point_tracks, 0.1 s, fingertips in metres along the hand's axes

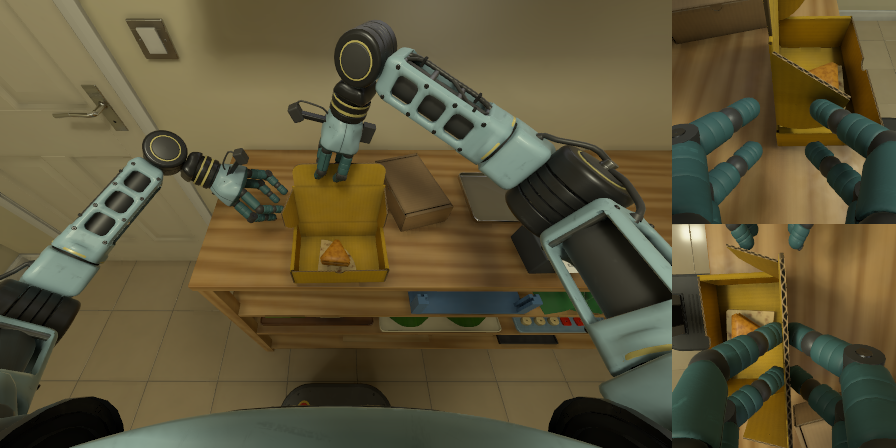R -16 -101 523, -25 56 79, 2 -81 58, 0, tips 19 -6 131, 19 7 131, -19 8 131, -19 -5 130. L -133 -46 584, 78 36 51, 0 82 -57, 34, tips 18 25 131, 19 -25 131, -19 -25 131, -19 25 131. Base. Head 0 54. Camera 1461, 0 -58 -81
0: (343.9, 119.4, 0.428)
1: (326.7, 175.5, 0.517)
2: (327.1, 168.4, 0.529)
3 thumb: (0.019, -0.006, 0.131)
4 index: (0.019, 0.007, 0.131)
5 middle: (-0.019, 0.008, 0.131)
6 ring: (-0.019, -0.005, 0.130)
10: (220.6, 178.0, 0.523)
11: (273.4, 211.8, 0.569)
12: (276.7, 192.9, 0.599)
13 thumb: (0.018, 0.025, 0.131)
14 index: (0.019, -0.025, 0.131)
15 middle: (-0.019, -0.025, 0.131)
16 ring: (-0.019, 0.025, 0.131)
base: (0.000, 0.000, 0.000)
head: (0.000, 0.950)

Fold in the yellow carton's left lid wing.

0: (343.8, 119.7, 0.429)
1: (326.7, 175.5, 0.519)
2: (327.1, 168.5, 0.530)
3 thumb: (0.019, 0.013, 0.121)
4 index: (0.019, -0.020, 0.114)
5 middle: (-0.019, -0.019, 0.114)
6 ring: (-0.019, 0.017, 0.117)
10: (237.7, 179.7, 0.521)
11: (289.4, 213.4, 0.566)
12: (291.9, 194.6, 0.596)
13 thumb: (0.019, 0.024, 0.132)
14 index: (0.019, -0.021, 0.131)
15 middle: (-0.019, -0.021, 0.131)
16 ring: (-0.019, 0.021, 0.131)
